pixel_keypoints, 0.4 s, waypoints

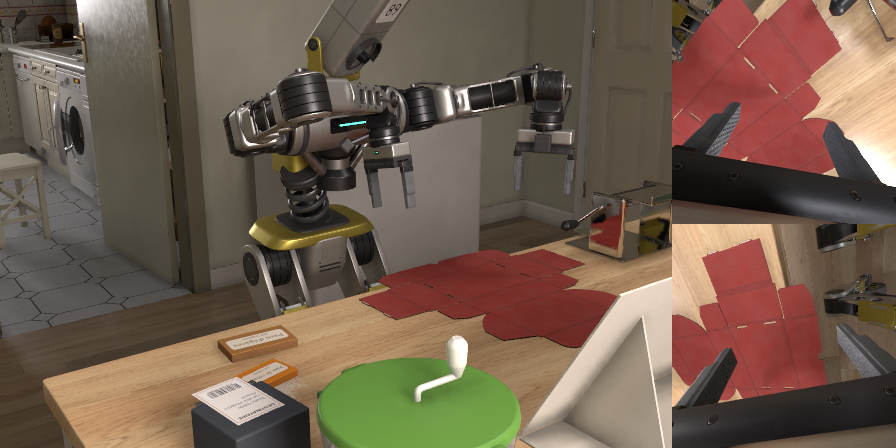R 119 -46 1706, 15 98 12, -52 -2 86, 110. L 433 -79 1722, -1 97 24, 93 10 -35, 91. Base. Camera 1397, -3 -96 -29

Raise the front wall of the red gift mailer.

R548381500 L704364506722454499677442512 B500500500
